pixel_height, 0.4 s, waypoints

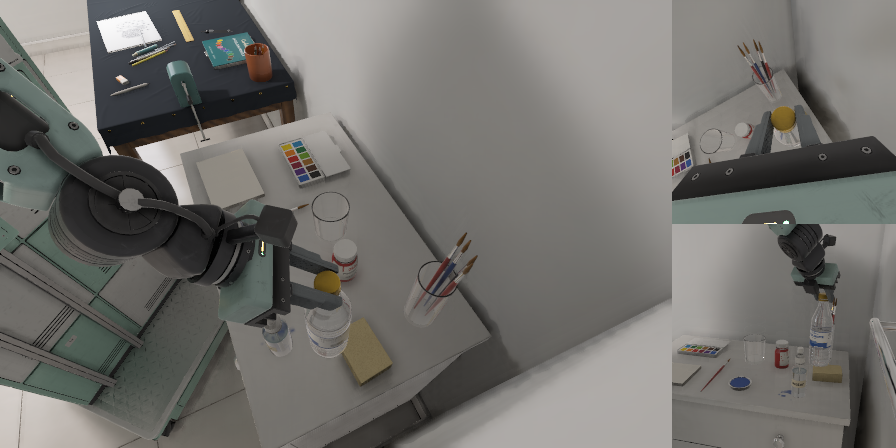R -7 362 172, 71 70 7, 10 0 -99, 30. Camera 646, 1 81 58, 100 -1 0

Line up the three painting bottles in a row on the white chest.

R294334254500465500490
